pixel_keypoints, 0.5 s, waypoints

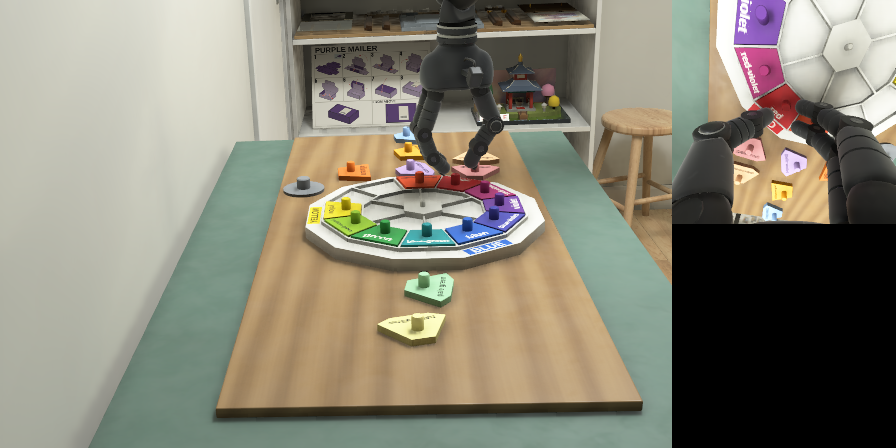R 186 -104 1434, 4 93 36, -98 10 -15, 25, tips 0 -25 176, 15 24 178, -15 21 177. Base. Camera 510, -4 -93 -36

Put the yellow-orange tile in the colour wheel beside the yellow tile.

R580244610595345608567350607t500499500m500502501 B500500500
